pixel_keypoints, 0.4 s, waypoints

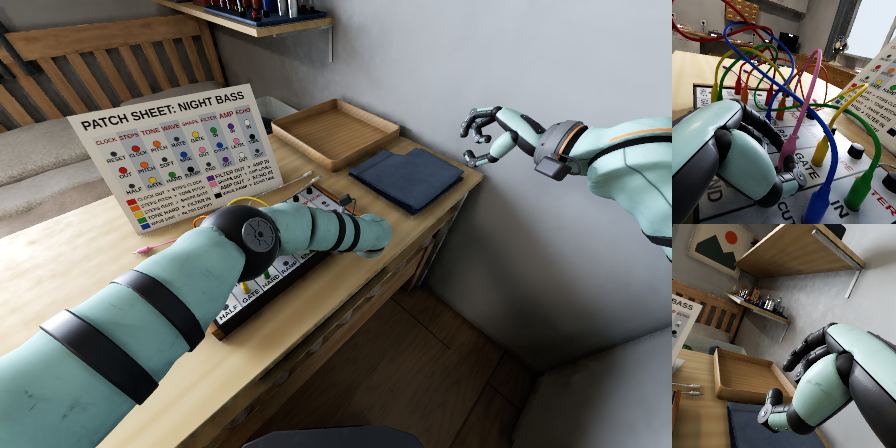R 215 -133 425, -55 18 82, -9 -98 15, 13, tips 14 22 91, 14 57 91, 5 37 62. L -112 28 598, -60 -14 78, 76 -40 51, 1, tips 17 -30 90, 15 -48 92, 5 -38 52. Base. Head -3 38. Camera 1321, 1 -67 -74

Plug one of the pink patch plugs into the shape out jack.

R711324501626398500622367502t500500499i500500500m500500500 L480535513456517508451520514t501482489i504518487m500500501 E500500
